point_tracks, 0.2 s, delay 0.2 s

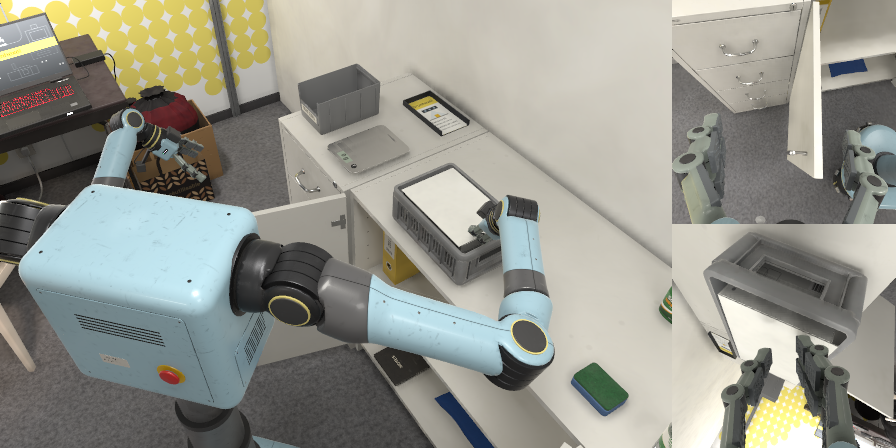R 341 7 1335, -3 11 99, -68 73 -10, 26. L -370 -161 1588, 66 40 63, 27 66 -70, 104. Camera 1987, -4 -71 -71
0: (498.3, 220.3, 1.215)
1: (488.4, 219.0, 1.337)
2: (475.5, 233.4, 1.332)
10: (163.7, 143.5, 1.512)
11: (203.3, 178.2, 1.544)
12: (198.4, 151.8, 1.631)

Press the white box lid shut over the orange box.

0: (512.6, 228.8, 1.210)
1: (500.8, 227.9, 1.334)
2: (475.0, 232.2, 1.323)
10: (163.8, 143.5, 1.512)
11: (203.4, 178.2, 1.544)
12: (198.4, 151.8, 1.631)
